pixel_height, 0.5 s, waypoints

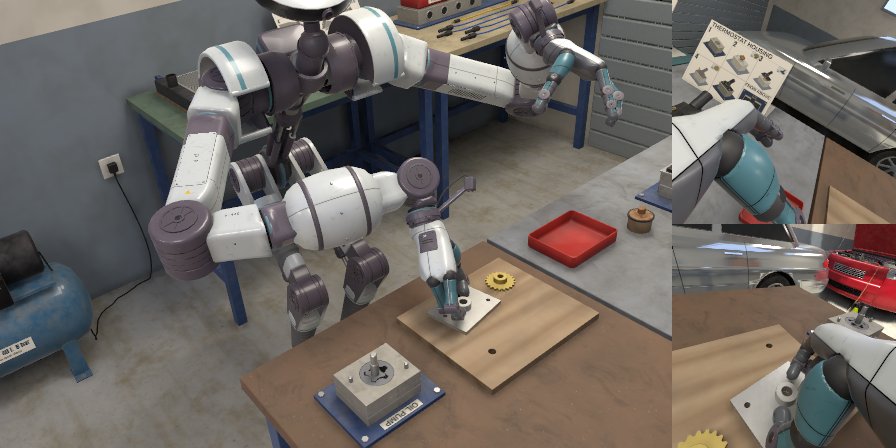R 157 786 924, 35 93 -14, -26 -4 -96, 25, tips 24 27 134, 25 90 135, 9 54 93. L 432 538 1213, -31 61 -73, -94 -12 31, 119, tips 21 13 152, 30 -130 154, 6 -130 154. Camera 810, -6 53 85, 99 11 0

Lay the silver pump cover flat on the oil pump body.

R463307021500500500494t500505500i501495500m500500500 L574108272
